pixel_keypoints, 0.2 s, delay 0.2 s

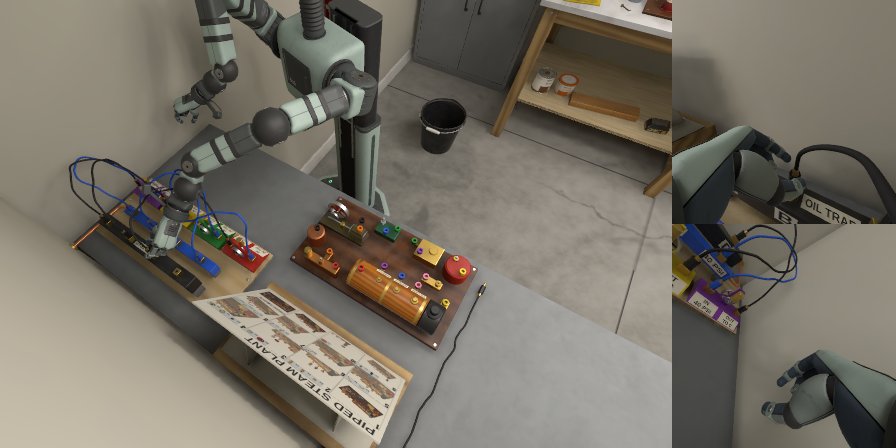R -508 -353 1217, -27 34 90, -94 11 -33, 14, tips 12 21 105, 13 58 105, 6 36 62, -8 34 56. L -506 67 963, -74 47 48, -20 -84 51, 14, tips 13 -20 104, 13 -58 105, 5 -36 61, -8 -34 56. Base. Camera 994, -5 -51 -86

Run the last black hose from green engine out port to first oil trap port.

R347310500t500500500i500500500m500501500r500499500 L339498491315522490316535494t500500500i500500500m500499502r500500500 B500500500
